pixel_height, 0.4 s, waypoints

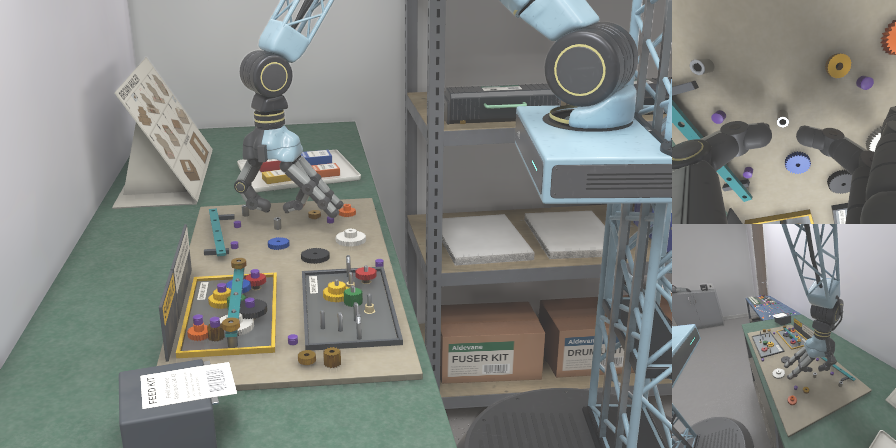R -140 586 1549, 2 100 -1, 97 -2 -24, 25, tips 0 -25 158, 30 119 162, 0 24 161, -30 125 157. Base. Camera 639, -1 37 93, 100 3 0

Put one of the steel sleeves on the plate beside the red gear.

R276210050500500500497t500501500i500505496m500497499r500498501 B500500500
